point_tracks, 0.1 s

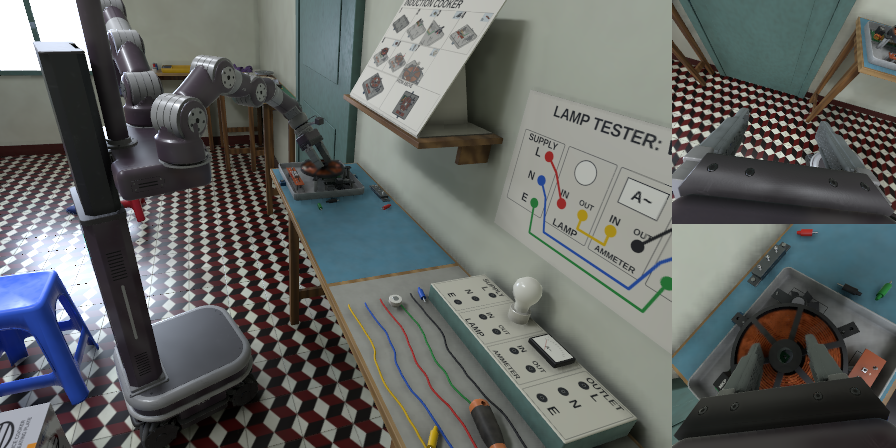R -46 -231 1490, 52 84 15, -44 42 -80, 59. L -673 -421 1641, 65 44 62, 42 47 -77, 94. Base. Camera 603, 5 -87 -49
0: (305.6, 133.2, 1.471)
1: (327.4, 158.2, 1.521)
2: (317.6, 164.4, 1.458)
10: (144.1, 102.5, 1.566)
11: (173.1, 124.7, 1.597)
12: (170.2, 117.2, 1.685)
base: (0.000, 0.000, 0.000)

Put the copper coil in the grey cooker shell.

0: (303.0, 127.6, 1.466)
1: (325.0, 152.9, 1.516)
2: (315.0, 158.9, 1.453)
10: (144.2, 102.5, 1.566)
11: (173.2, 124.7, 1.597)
12: (170.3, 117.2, 1.685)
